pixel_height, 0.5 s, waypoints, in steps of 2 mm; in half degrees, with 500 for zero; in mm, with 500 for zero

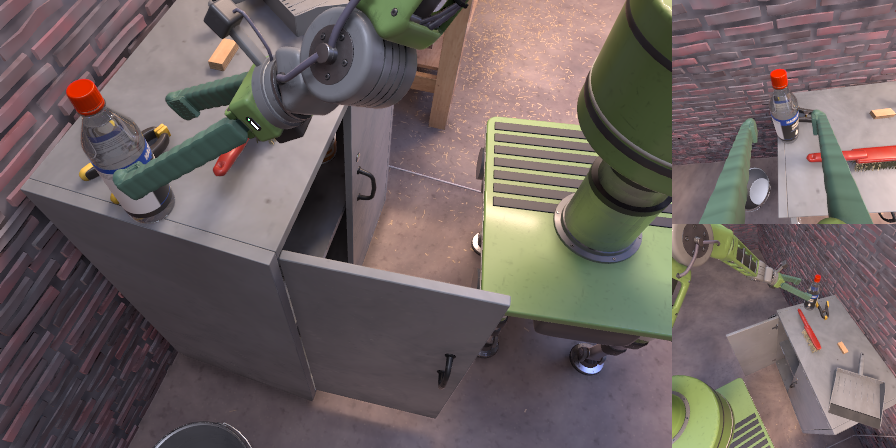R -240 472 421, -78 57 25, 30 0 95, 112. Camera 1550, -3 85 53, 100 4 0

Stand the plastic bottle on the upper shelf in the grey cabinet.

R118159507500500500500
